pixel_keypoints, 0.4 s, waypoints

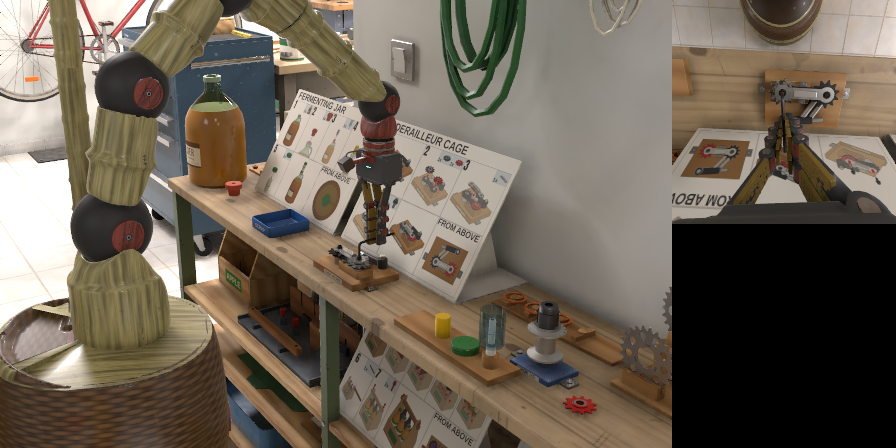R 88 23 1719, 2 94 34, -60 -26 76, 3. Base. Camera 708, -1 -94 -35

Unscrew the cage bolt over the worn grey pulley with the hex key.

R524428511528510515521510506 B500500500
